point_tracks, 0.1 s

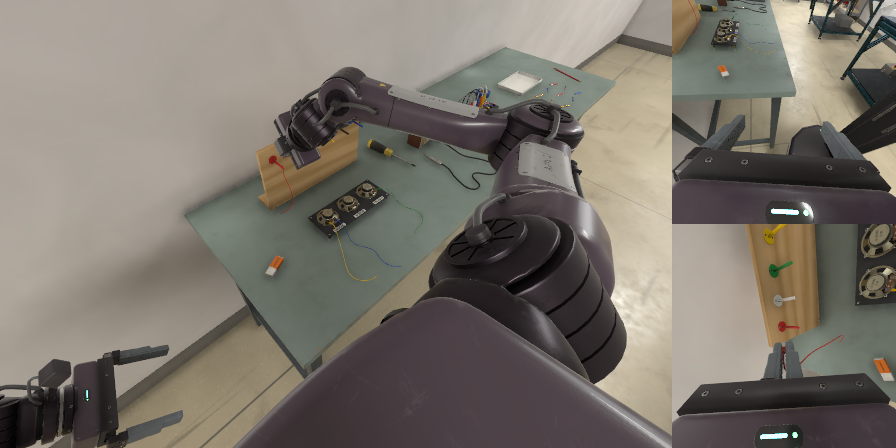R -120 -175 732, -40 1 91, 43 88 18, 5. L -286 267 518, 73 6 68, 51 63 -59, 110. Camera 712, 0 -65 -76
0: (299.8, 135.6, 0.622)
1: (282.4, 144.6, 0.730)
2: (287.2, 154.1, 0.734)
10: (72.1, 406.7, 0.436)
11: (173.0, 420.5, 0.479)
12: (159.1, 348.1, 0.556)

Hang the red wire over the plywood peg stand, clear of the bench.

0: (296.2, 132.6, 0.629)
1: (280.5, 143.2, 0.738)
2: (283.9, 151.2, 0.741)
10: (72.0, 406.7, 0.436)
11: (173.0, 420.5, 0.479)
12: (159.0, 348.1, 0.556)
